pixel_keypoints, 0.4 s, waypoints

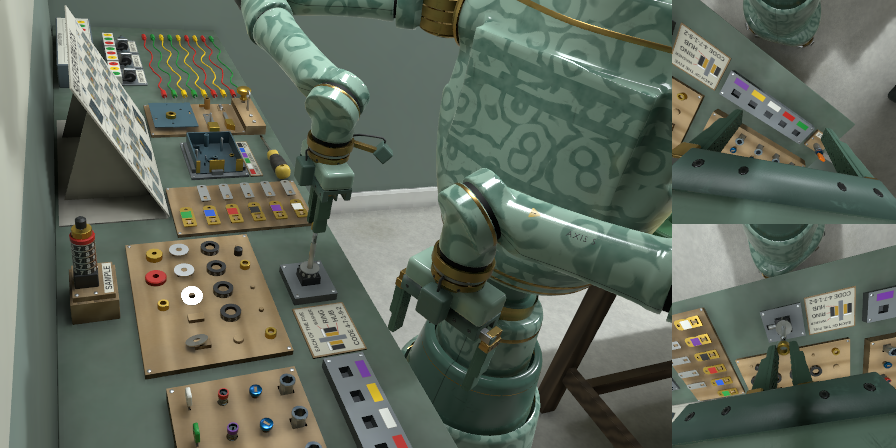R -31 -6 997, -16 81 57, 35 58 -74, 17. L 120 156 772, -15 81 56, 68 50 -53, 110. Base. Camera 688, 15 -81 -56

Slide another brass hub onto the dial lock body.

R486438530474523522478535535 L620575500 B500500500
